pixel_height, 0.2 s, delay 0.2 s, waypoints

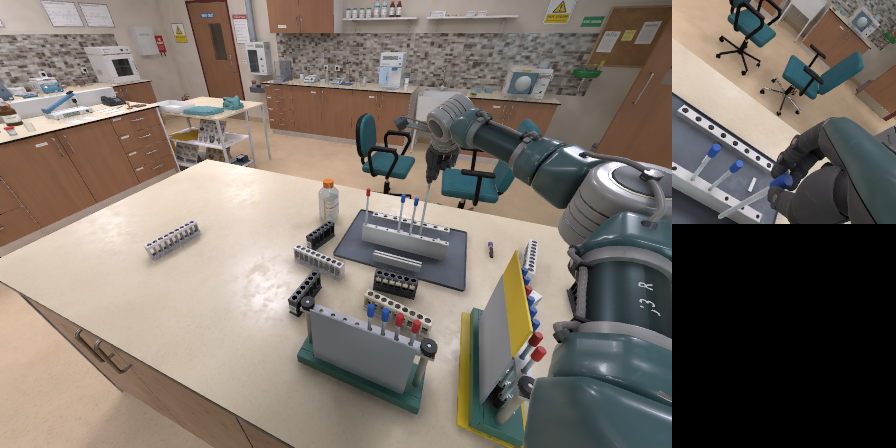R 261 333 684, 2 100 6, 38 -7 92, 4, tips 16 40 123, 22 61 125, 4 57 121, -10 40 66, -21 39 59. Base. Head -29 35. Camera 654, 0 58 81, 100 0 0

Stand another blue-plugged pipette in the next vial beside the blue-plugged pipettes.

R428177323499500500496t501510496i499494498m500497498r500500500l500500500 B500500500 E501499
